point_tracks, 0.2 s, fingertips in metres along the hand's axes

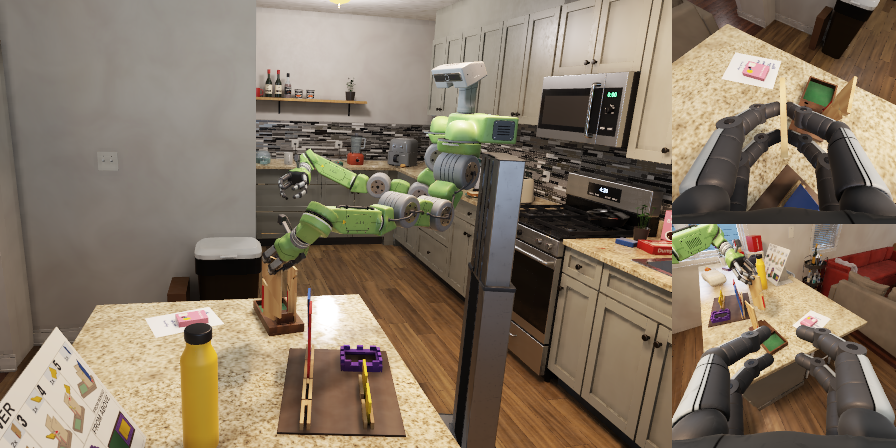R -177 -123 1911, -27 57 -78, -96 -10 26, 27, tips 18 -22 147, 18 21 146, -18 21 147, -18 -21 147. L -173 115 1418, -52 50 69, 73 -15 66, 0, tips 19 6 145, 18 -9 146, -18 -7 145, -18 6 145. Base. Camera 1620, 4 -97 -24
0: (298.7, 174.9, 2.004)
1: (294.2, 191.1, 1.905)
2: (282.6, 190.0, 1.917)
3 thumb: (0.018, -0.022, 0.147)
4 index: (0.018, 0.021, 0.146)
5 middle: (-0.018, 0.021, 0.147)
6 ring: (-0.018, -0.021, 0.147)
10: (293.2, 243.8, 1.335)
11: (276.3, 263.2, 1.425)
12: (270.6, 264.7, 1.411)
13 thumb: (0.019, 0.006, 0.145)
14 index: (0.018, -0.009, 0.146)
15 middle: (-0.018, -0.007, 0.145)
16 ring: (-0.018, 0.006, 0.145)
base: (0.000, 0.000, 0.000)

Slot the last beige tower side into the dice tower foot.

0: (298.8, 174.9, 2.004)
1: (294.3, 191.0, 1.905)
2: (282.6, 190.0, 1.917)
4 index: (0.018, 0.022, 0.146)
5 middle: (-0.018, 0.022, 0.146)
6 ring: (-0.018, -0.021, 0.146)
10: (287.1, 240.8, 1.368)
11: (276.0, 259.3, 1.466)
12: (269.8, 260.4, 1.455)
13 thumb: (0.019, -0.025, 0.123)
14 index: (0.018, 0.037, 0.109)
15 middle: (-0.018, 0.035, 0.111)
16 ring: (-0.018, -0.036, 0.111)
